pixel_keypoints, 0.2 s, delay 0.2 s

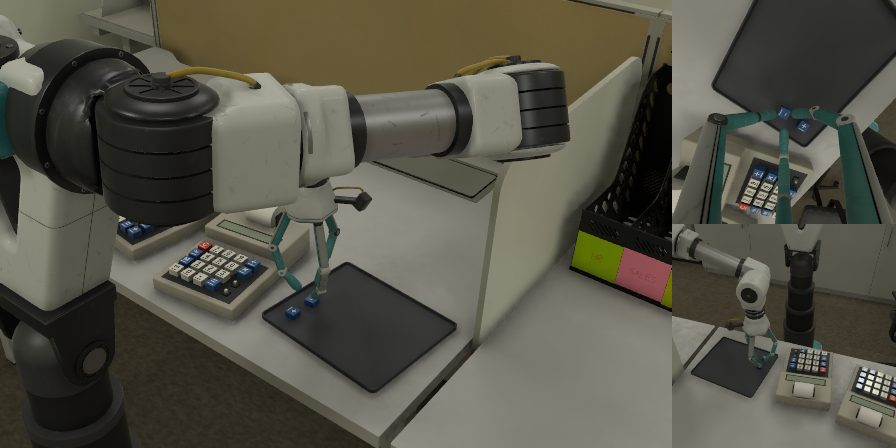R -42 101 1267, -2 84 55, -61 43 -67, 28, tips 0 -20 199, 18 10 199, -18 10 199. Camera 821, 1 -84 -55

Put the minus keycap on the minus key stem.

R476505503485583504465608501t500500500i500501500m500500500
